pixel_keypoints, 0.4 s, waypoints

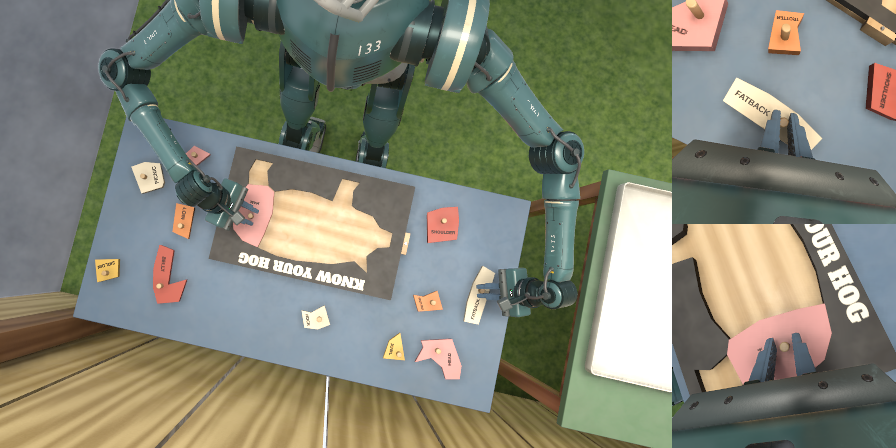R -218 -21 1212, 44 27 86, -41 91 -7, 23. L 373 170 1207, -52 10 85, -6 -100 7, 12. Base. Camera 1245, 1 -8 -100

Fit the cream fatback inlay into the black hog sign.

R383465495418472495410500495 L685600491645592491645606492 B500500500
